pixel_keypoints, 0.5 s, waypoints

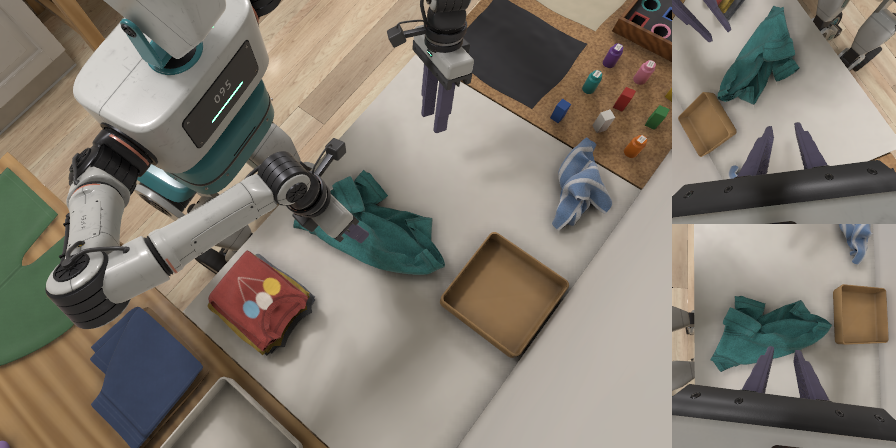R 32 6 996, 41 28 87, 61 62 -49, 37. L 189 -205 1032, 5 61 79, -37 -73 58, 40. Base. Camera 1065, -10 -35 -93

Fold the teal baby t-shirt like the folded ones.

R463453531482478527508482528 L580265512575323514575355515 B500500500
